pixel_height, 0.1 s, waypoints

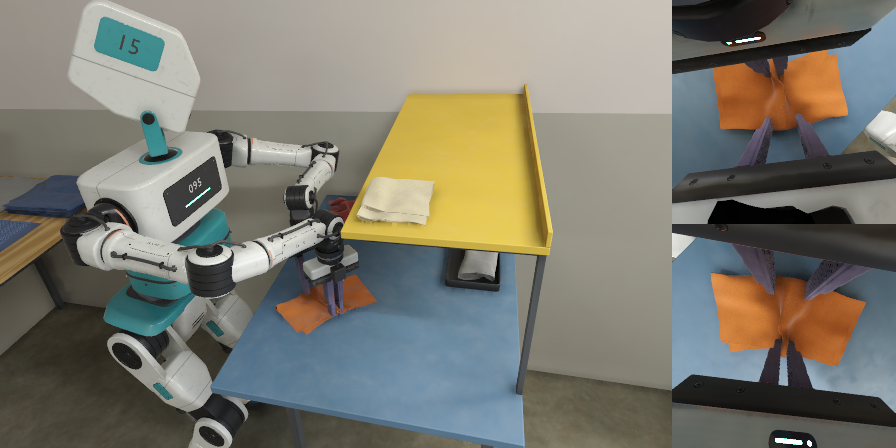R -73 826 938, -1 100 3, 87 0 50, 12. L -126 812 1021, 6 99 -11, -87 -1 -50, 44. Base. Camera 841, -4 52 85, 100 9 0

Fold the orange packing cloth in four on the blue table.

R335309010500500500496 L315284029500500499500 B500500500
